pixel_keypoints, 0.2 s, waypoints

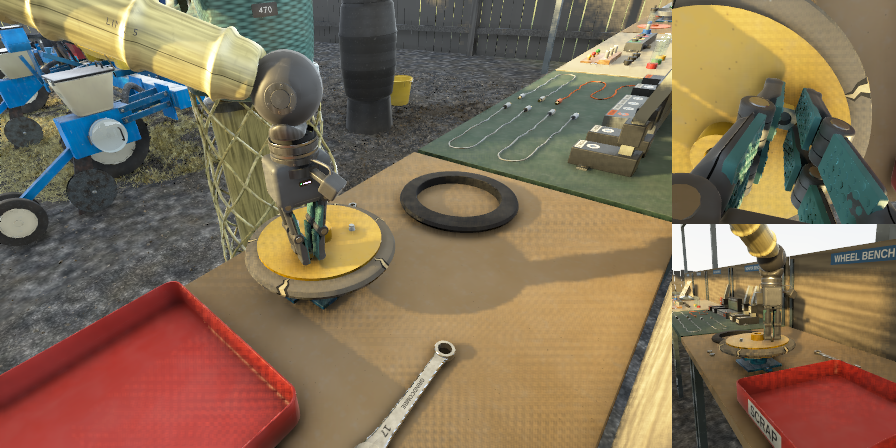R -44 31 588, 7 83 55, -89 30 -34, 12. Base. Camera 462, -7 -83 -55

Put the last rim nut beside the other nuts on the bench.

R460420495476522495465530497 B500500500
